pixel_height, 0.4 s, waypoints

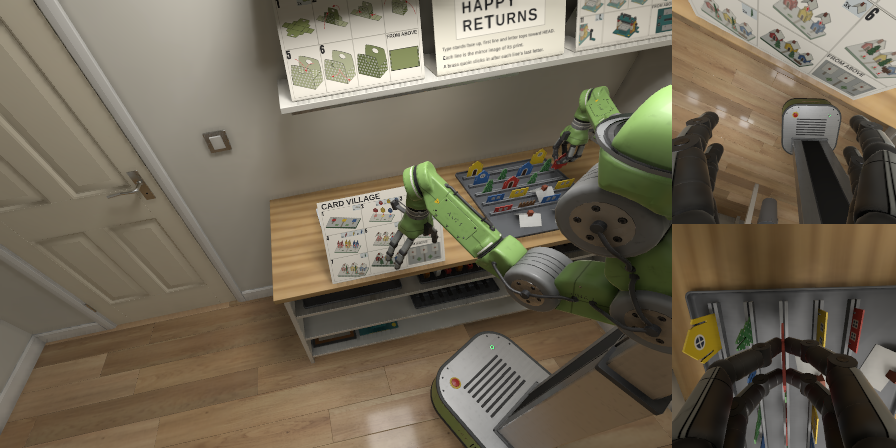R 858 809 1041, 1 100 1, 17 0 -99, 0, tips 18 -7 146, 18 6 146, -18 6 146, -18 -6 146. L 155 712 553, 0 100 0, 82 0 58, 126, tips 18 74 147, 18 -74 147, -18 -74 147, -18 74 147. Base. Camera 932, -7 73 68, 100 10 0

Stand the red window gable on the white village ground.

R560155140500500500500t500512494i500481490m500481490r500520490 L411247219500500500500 B500500500
